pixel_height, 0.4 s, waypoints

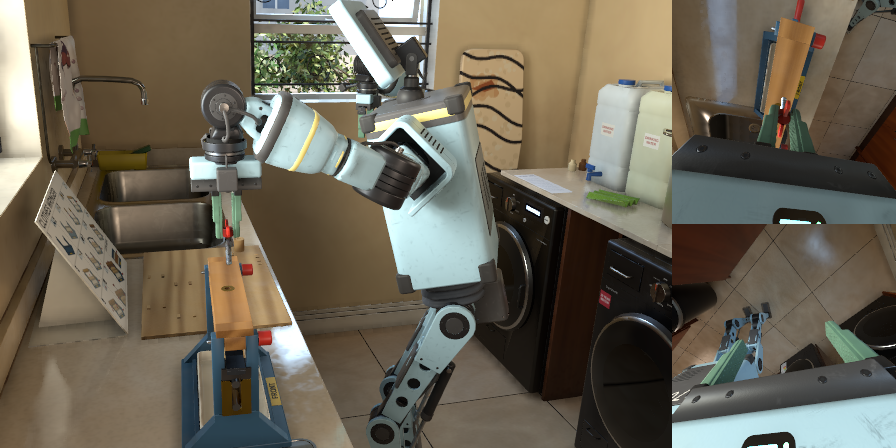R 105 373 2094, 0 100 0, 25 0 97, 110. L -171 354 1029, 1 100 0, 97 -1 23, 17. Base. Camera 666, 1 31 95, 100 -3 0

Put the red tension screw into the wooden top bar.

R365130293500500500500 L225243292499500500483 B500500500
